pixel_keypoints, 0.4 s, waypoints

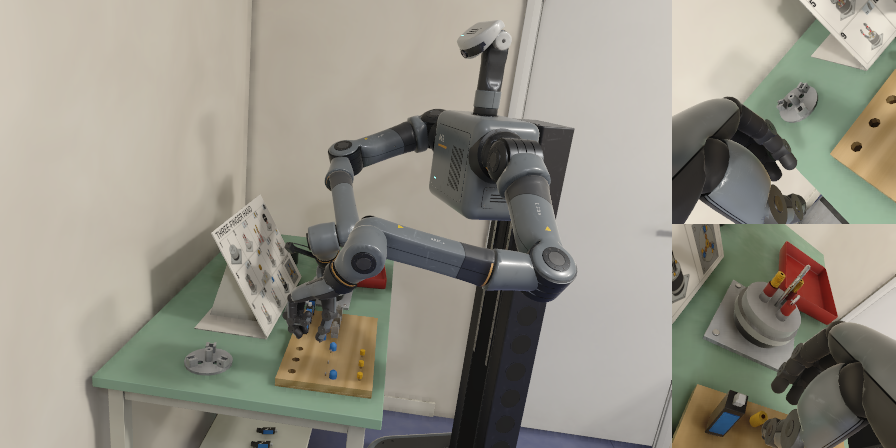R -23 192 1450, -8 95 29, 37 -24 90, 24, tips 16 27 123, 25 67 124, 6 67 125, -13 40 67. L -50 211 1055, -8 96 28, 90 19 -40, 23, tips 16 -27 124, 25 -67 125, 6 -66 125, -13 -40 67. Base. Camera 679, 8 -95 -29

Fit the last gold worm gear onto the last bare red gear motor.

R493562507486627509491620504t500500500i500500500m500500500r500500500 L478574500t500500500i500500500r500500499
